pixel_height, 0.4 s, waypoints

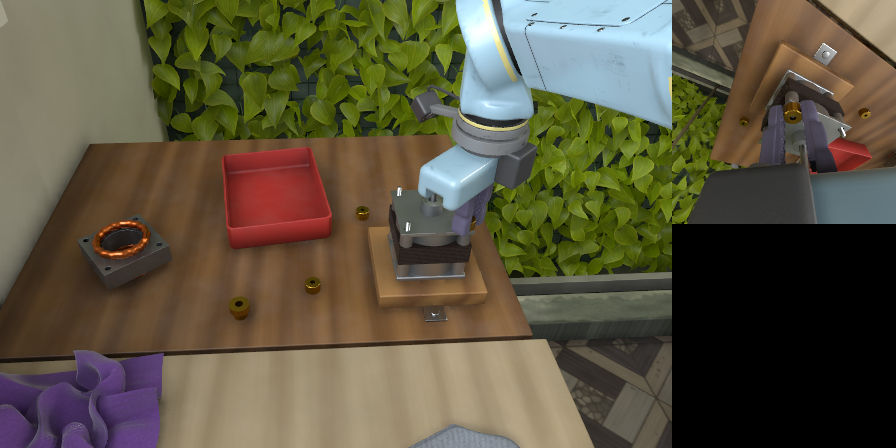R 146 359 457, 1 100 0, -71 1 -70, 16. Camera 463, 0 63 77, 100 -1 0

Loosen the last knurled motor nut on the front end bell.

R465212105499389501484
